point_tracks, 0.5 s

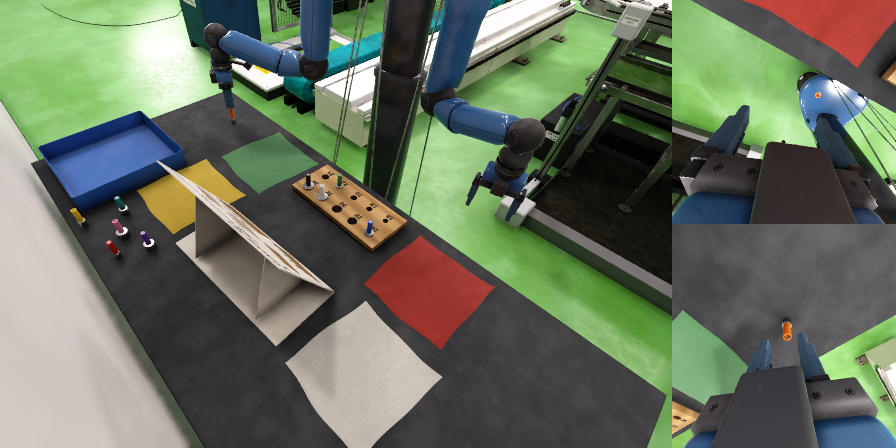R -388 -447 1298, -3 67 74, -27 -72 64, 38. L 405 -45 943, -3 66 75, -86 -41 32, 94. Base. Camera 786, 3 -66 -75
0: (221.8, 67.6, 1.209)
1: (229.1, 104.4, 1.279)
2: (227.8, 96.4, 1.316)
10: (506.0, 171.2, 0.853)
11: (467.1, 197.9, 0.961)
12: (510.0, 214.7, 0.925)
base: (0.000, 0.000, 0.000)

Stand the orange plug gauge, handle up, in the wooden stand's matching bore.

0: (223.8, 75.9, 1.234)
1: (231.0, 111.4, 1.306)
2: (229.6, 103.3, 1.342)
10: (506.0, 171.3, 0.853)
11: (467.2, 198.0, 0.961)
12: (510.0, 214.8, 0.925)
